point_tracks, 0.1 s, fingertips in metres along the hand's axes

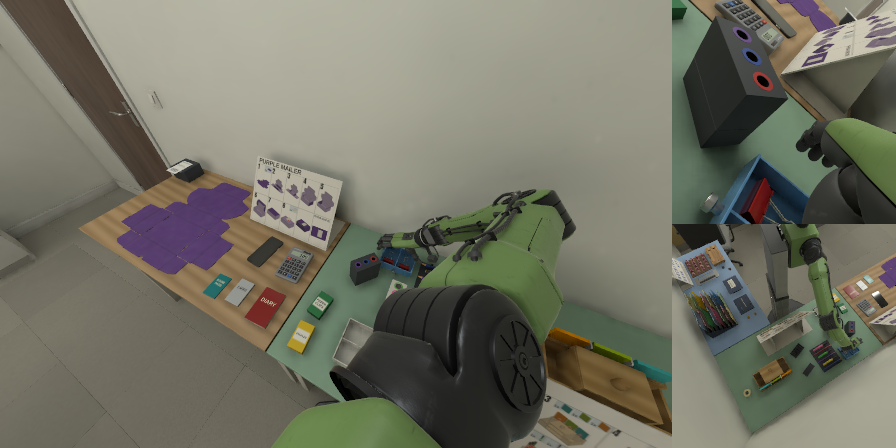R 240 122 861, 8 61 79, -89 -31 33, 96, tips 15 -31 111, 21 125 111, 4 126 112, -12 126 109. Base. Head -49 46. Camera 767, 0 -70 -72
0: (402.2, 237.3, 0.766)
1: (412.6, 260.3, 0.841)
2: (382.9, 249.5, 0.880)
3 thumb: (0.015, -0.031, 0.111)
4 index: (0.021, 0.125, 0.111)
5 middle: (0.004, 0.126, 0.112)
6 ring: (-0.012, 0.126, 0.109)
base: (0.000, 0.000, 0.000)
head: (-0.851, 0.800)

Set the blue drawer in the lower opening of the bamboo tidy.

0: (401.6, 239.5, 0.774)
1: (411.9, 262.1, 0.849)
2: (382.5, 251.3, 0.888)
